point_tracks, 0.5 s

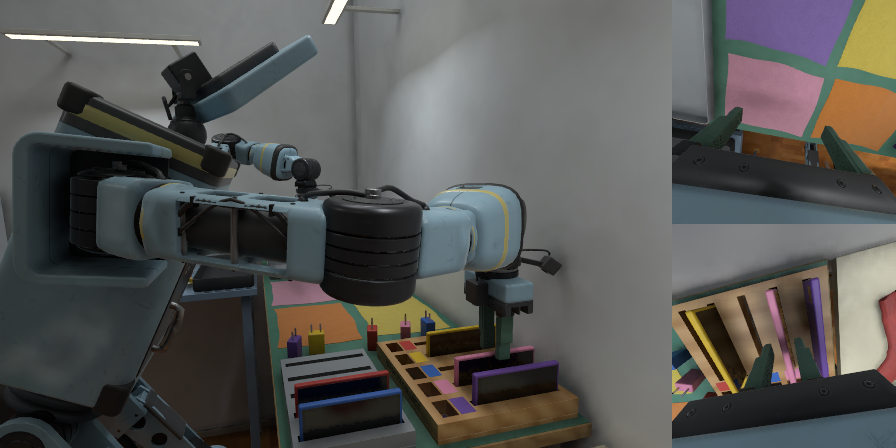R 259 199 608, 4 99 14, 22 13 -97, 30. L -84 39 1168, 3 99 13, 20 12 -97, 110. Base. Camera 1176, -3 -99 -13
0: (495.3, 273.5, 0.591)
1: (484.4, 338.3, 0.632)
2: (503.6, 351.8, 0.584)
10: (306.5, 197.3, 1.152)
11: (311.1, 238.9, 1.105)
12: (305.6, 232.3, 1.231)
base: (0.000, 0.000, 0.000)

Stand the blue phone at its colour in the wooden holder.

0: (472.4, 260.6, 0.568)
1: (462.4, 328.7, 0.608)
2: (480.5, 341.9, 0.560)
